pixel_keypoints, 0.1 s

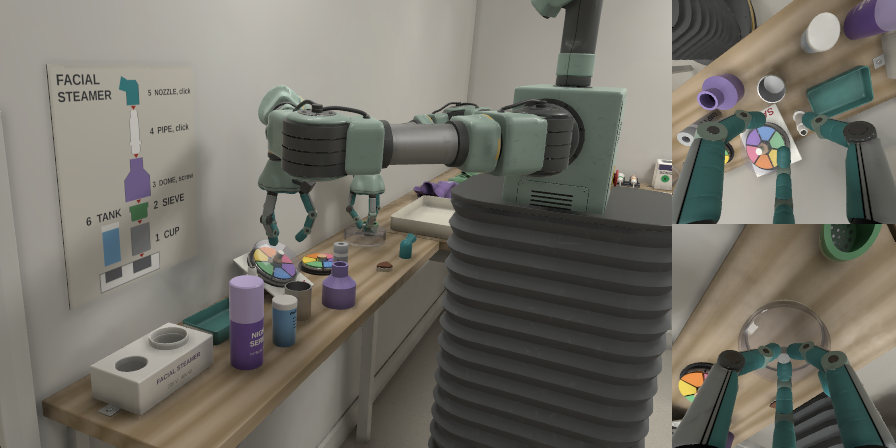R 80 1 1573, -4 96 28, 98 10 -19, 10, tips 0 -13 147, 11 6 146, -11 7 146. L -104 20 1120, -4 96 27, -44 23 -87, 48, tips 0 32 146, 28 -16 146, -27 -16 146. Base. Camera 502, 4 -96 -28

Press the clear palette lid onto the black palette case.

R522424472516490472523491473t500513494i485491490m516490490 L447424499436521497456507502t500500500i500500500m501501500 B500500500
